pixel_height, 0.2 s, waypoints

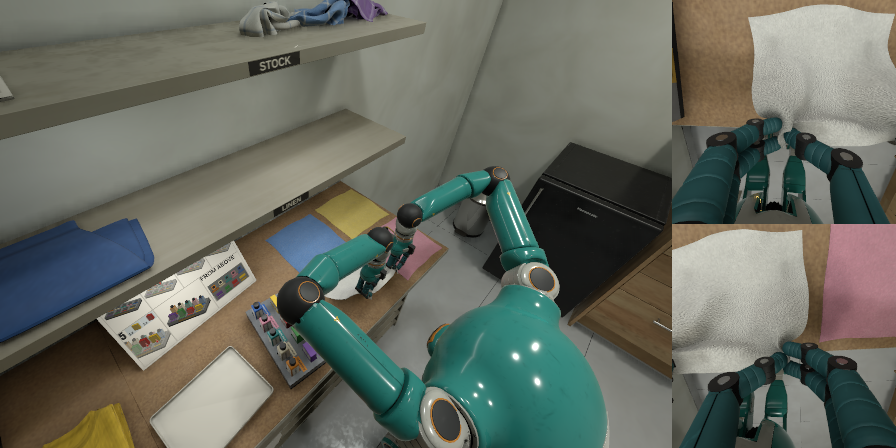R 243 819 640, 0 100 -1, 71 0 70, 0, tips 0 -5 142, 12 7 145, -12 6 144. L 145 818 540, 1 100 0, 71 -1 71, 0, tips 0 8 143, 12 -10 145, -12 -9 144. Base. Camera 949, 3 70 71, 100 -5 0

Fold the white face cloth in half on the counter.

R394264133500500500500t500516490i500484492m500486494 L368288133500500500500t500486493i500512495m500511495 B500500500
